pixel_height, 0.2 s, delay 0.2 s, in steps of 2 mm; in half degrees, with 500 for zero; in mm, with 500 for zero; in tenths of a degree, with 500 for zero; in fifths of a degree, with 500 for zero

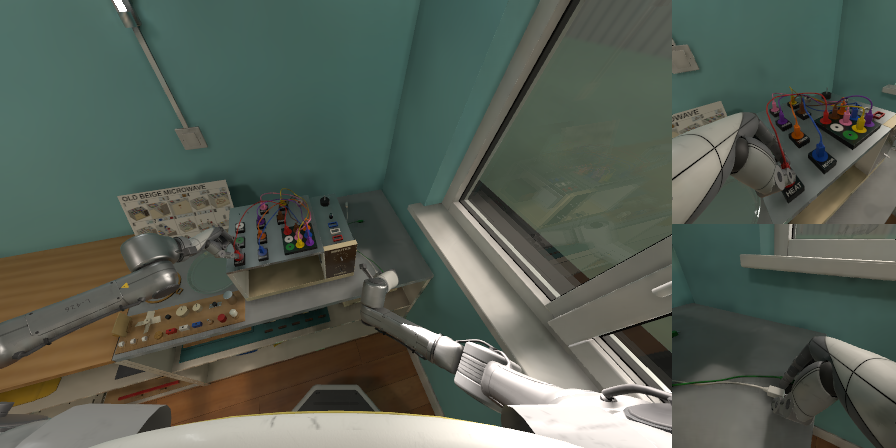R 184 860 460, -18 86 47, 94 0 34, 6, tips 16 35 134, 17 66 135, 7 47 80, -10 43 71. L -316 593 400, 47 88 4, 0 5 -100, 0, tips 17 -40 134, 17 -62 135, 7 -48 68, -11 -46 60. Base. Head 0 49. Camera 1636, 0 75 66, 100 0 0

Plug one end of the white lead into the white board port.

R378275387500500500494t501506500i500496500m500500500r500500500 L236254515499500500501t503470486i506528486m500501500r500501500 B500500500 E499500
